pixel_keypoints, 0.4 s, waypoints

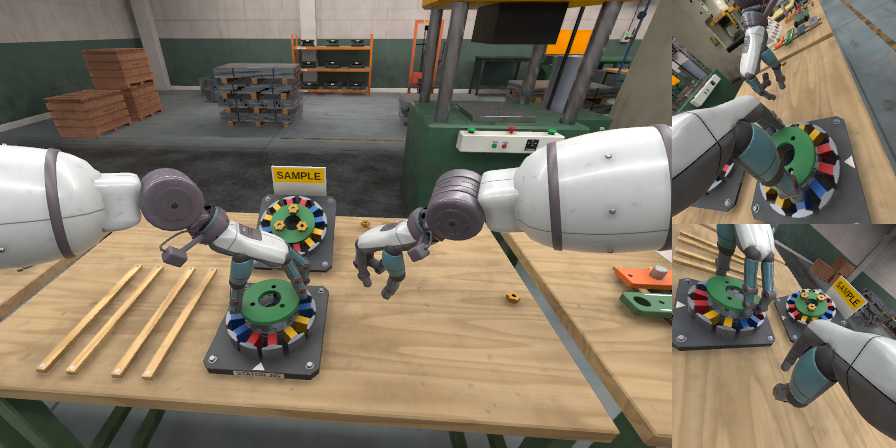R 84 125 638, 0 85 53, -72 -37 59, 14, tips 21 34 153, 23 82 155, 9 54 93. L -128 138 593, 0 85 53, -94 19 -29, 105, tips 21 5 154, 30 -121 156, 6 -121 155. Base. Head 4 32. Camera 519, 0 -85 -53

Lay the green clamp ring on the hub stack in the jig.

R544517500547596497532582503t500500500i500500500m499500500 L426534507404621508461599502t500463502i499522503m501516500 B500500500
